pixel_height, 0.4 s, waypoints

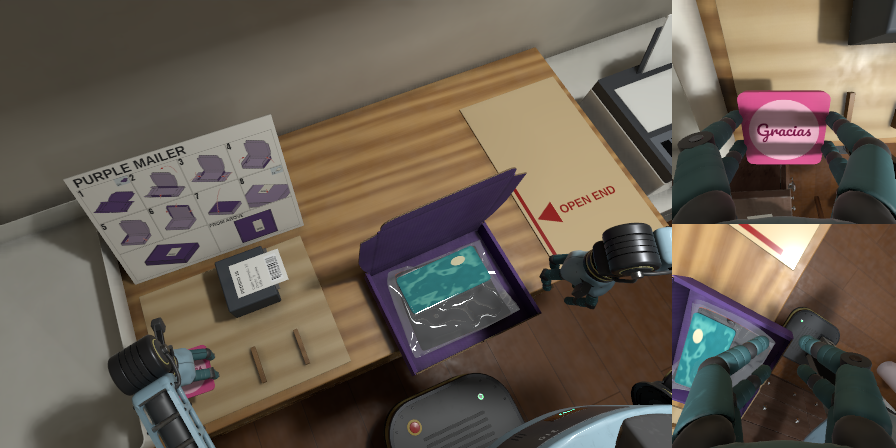R 447 869 220, 0 100 0, 81 0 -58, 30, tips 19 -23 131, 19 23 131, -19 23 131, -19 -23 131. L -295 917 57, 0 100 0, 95 0 31, 84, tips 19 50 132, 19 -50 133, -19 -50 132, -19 50 132. Base. Camera 1030, 0 93 38, 100 0 0

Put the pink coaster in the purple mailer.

R562285161500500500499i500500500m500500500r500500500 L267363114500483500486t500487500i500524500m500522500r500478500 B500500500
